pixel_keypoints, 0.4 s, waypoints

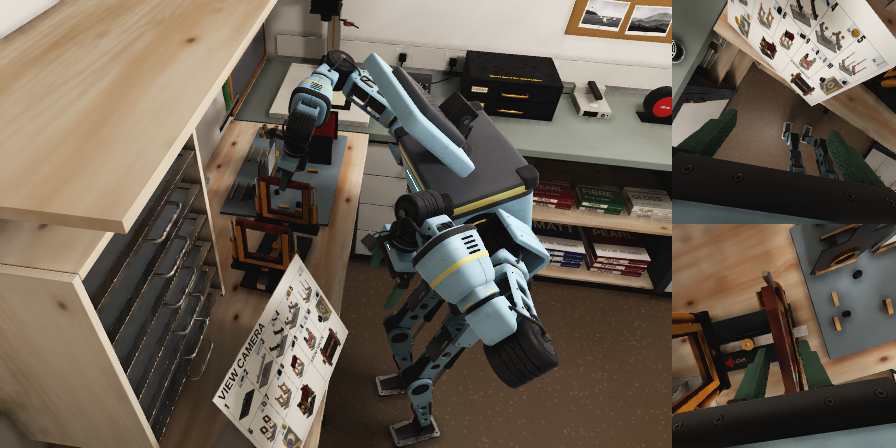R -151 -124 1495, -27 66 70, 25 -65 72, 36. L 98 127 1080, -29 74 61, -21 -67 71, 110. Base. Camera 1175, 3 -73 -68

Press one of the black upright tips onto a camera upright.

R457372485446427487453411486 L565527500 B500500500
